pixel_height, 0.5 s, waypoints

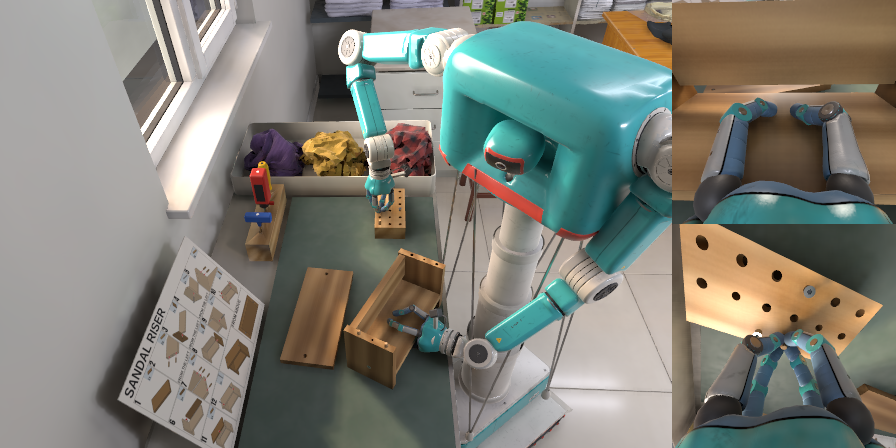R 65 1018 1163, 1 100 1, -47 1 -88, 5, tips 0 -8 124, 9 0 124, 0 10 125, -10 0 124. L 73 1032 753, -86 6 50, 32 -69 64, 19, tips 0 18 122, 19 0 123, 0 -14 122, -13 0 122. Base. Camera 1090, -5 68 73, 100 7 0

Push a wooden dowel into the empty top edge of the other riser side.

R379206072500500500495t500509495i490500494m500487493r512500493 L393320059500500500485t499474484i460499464m497541457r539499459 B500500500
